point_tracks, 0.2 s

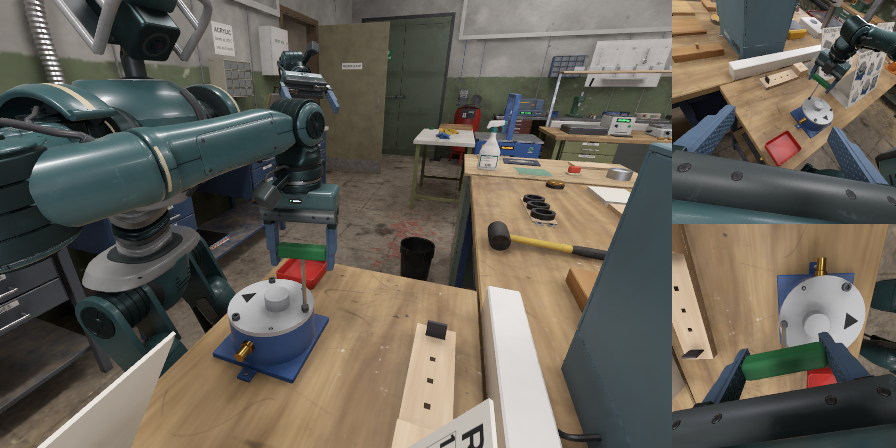R -53 56 504, 0 92 40, -99 -6 14, 79. L -55 -295 787, 33 78 -53, -90 10 -42, 110. Base. Camera 443, 0 -91 -40
0: (298.4, 185.8, 0.456)
1: (332.3, 260.5, 0.497)
2: (272.0, 255.5, 0.511)
10: (299.9, 79.2, 0.850)
11: (287.8, 103.7, 0.760)
12: (336.3, 106.7, 0.814)
base: (0.000, 0.000, 0.000)

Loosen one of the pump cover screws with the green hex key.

0: (298.3, 186.2, 0.457)
1: (329.7, 257.9, 0.506)
2: (273.6, 258.8, 0.503)
10: (300.0, 79.2, 0.850)
11: (287.9, 103.7, 0.759)
12: (336.4, 106.7, 0.814)
